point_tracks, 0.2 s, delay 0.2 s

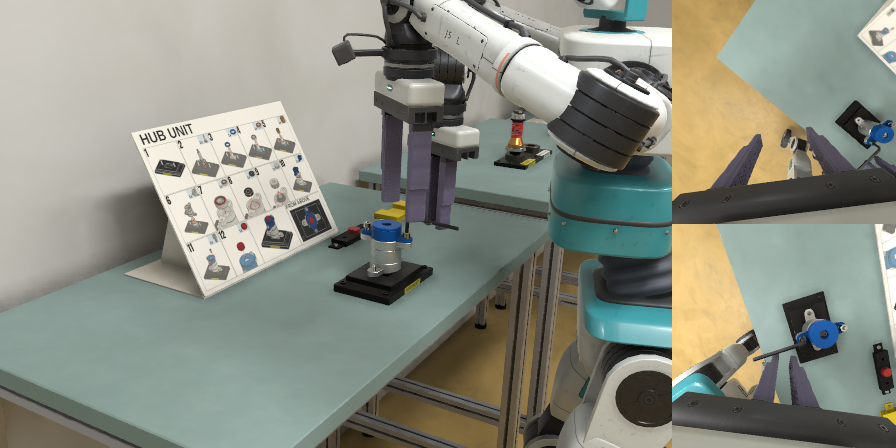R 172 -7 1329, -2 95 32, -53 -28 80, 19. L 88 -29 1034, -2 95 31, -27 -31 91, 80. Base. Camera 531, 2 -95 -31
0: (440.8, 149.7, 1.292)
1: (443.6, 221.8, 1.314)
2: (428.9, 215.5, 1.345)
10: (405.6, 111.2, 0.997)
11: (388.6, 191.0, 1.080)
12: (415.3, 212.4, 0.989)
base: (0.000, 0.000, 0.000)

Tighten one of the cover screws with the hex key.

0: (403.9, 155.3, 1.247)
1: (407.9, 230.0, 1.268)
2: (393.5, 223.4, 1.300)
10: (405.5, 111.3, 0.997)
11: (388.5, 191.0, 1.080)
12: (415.2, 212.5, 0.989)
